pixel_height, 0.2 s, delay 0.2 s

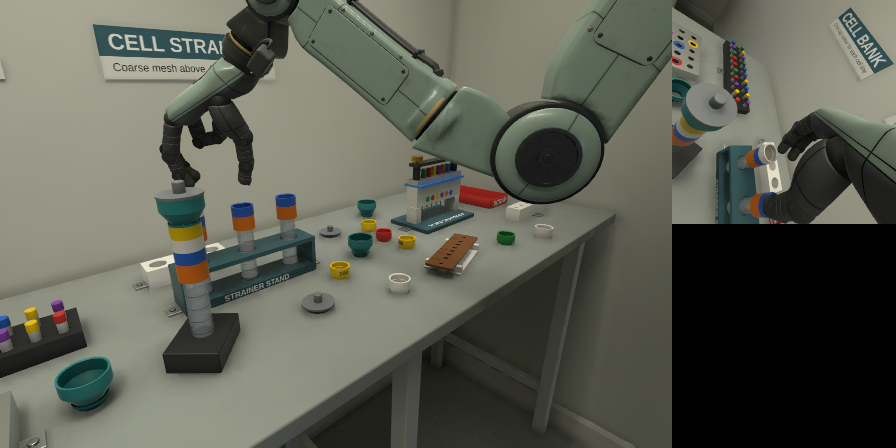R -182 107 546, 1 96 28, -100 -1 6, 63, tips 19 15 149, 31 97 150, 8 96 150, -13 50 76. Base. Camera 320, -1 33 94, 100 3 0

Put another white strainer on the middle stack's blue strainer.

R281181198491493499503t500499500i499502500m500502500r500499503 B500500500
